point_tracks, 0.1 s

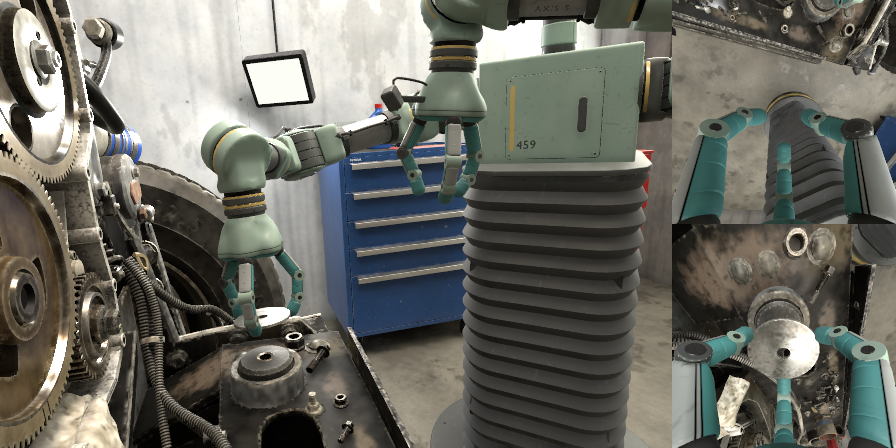R -109 133 629, 13 98 13, 83 -4 -55, 76, tips 0 -46 146, 40 23 146, -39 23 146. L 144 -49 583, -3 96 26, -84 -16 52, 46, tips 0 31 147, 27 -16 147, -27 -16 147. Camera 377, -6 -97 -22
0: (248.5, 233.8, 0.613)
1: (238.2, 310.9, 0.656)
2: (286.2, 316.2, 0.603)
3: (0.000, -0.046, 0.146)
4: (0.040, 0.023, 0.146)
5: (-0.039, 0.023, 0.146)
10: (448.5, 95.4, 0.552)
11: (417.4, 184.1, 0.601)
12: (464.4, 189.9, 0.566)
13: (0.000, 0.031, 0.147)
14: (0.027, -0.016, 0.147)
15: (-0.027, -0.016, 0.147)

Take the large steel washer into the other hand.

0: (243.8, 211.0, 0.624)
1: (246.9, 294.6, 0.642)
2: (284.8, 286.1, 0.595)
3: (0.000, -0.033, 0.144)
4: (0.022, 0.012, 0.142)
5: (-0.023, 0.013, 0.143)
10: (434.2, 106.5, 0.523)
11: (391.0, 191.1, 0.578)
12: (423.5, 204.5, 0.552)
13: (0.000, 0.023, 0.146)
14: (0.020, -0.011, 0.146)
15: (-0.020, -0.011, 0.146)
